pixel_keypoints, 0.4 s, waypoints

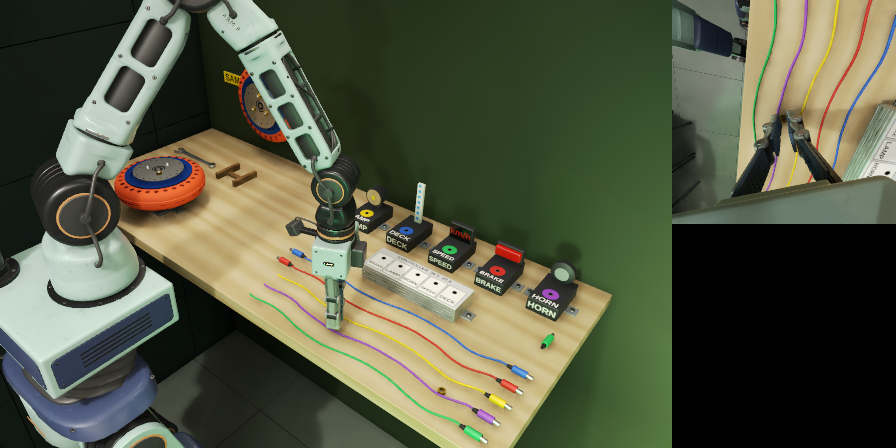R -2 167 1043, -1 84 55, 24 -53 81, 12. Base. Camera 1621, 1 -84 -55

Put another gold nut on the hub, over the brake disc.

R482498491483586497481576488 B500500500
